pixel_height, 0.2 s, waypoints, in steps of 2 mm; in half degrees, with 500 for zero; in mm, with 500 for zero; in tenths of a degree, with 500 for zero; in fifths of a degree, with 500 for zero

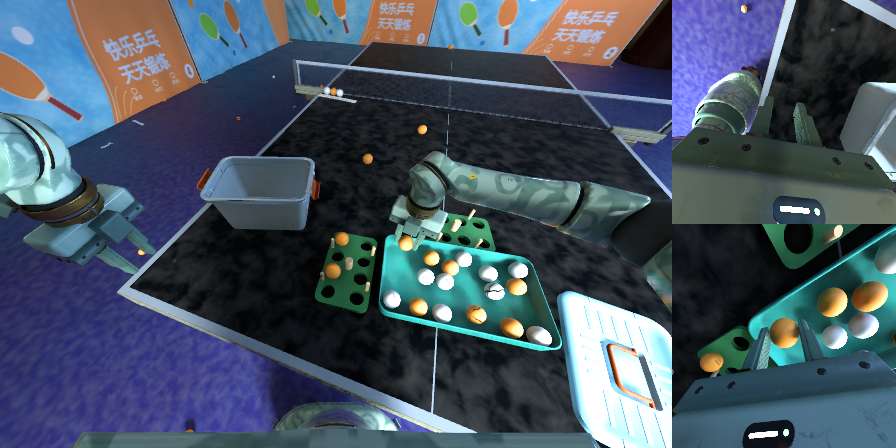R 184 475 340, 0 100 1, 85 0 -52, 38. L -348 339 208, 0 100 0, 22 0 97, 30. Base. Head 0 50. Camera 1299, 0 77 64, 100 0 0

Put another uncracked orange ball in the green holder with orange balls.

R399238427500499500498 L137257480500500500500 B500500500
